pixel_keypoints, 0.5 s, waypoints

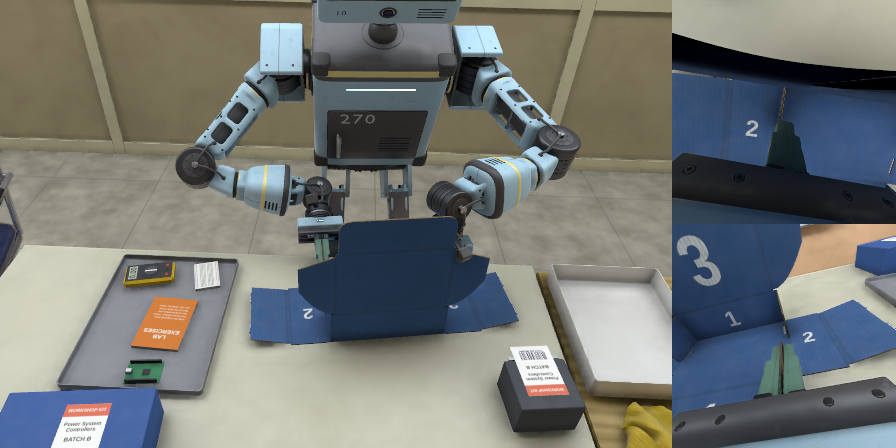R -29 93 1285, 9 81 -57, -99 5 -9, 2. L 227 141 1192, -1 89 45, -100 1 -3, 0. Base. Camera 934, 1 -79 -62

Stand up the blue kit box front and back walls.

R484494461490566486484567487 L607526503596597503607597503 B500500500
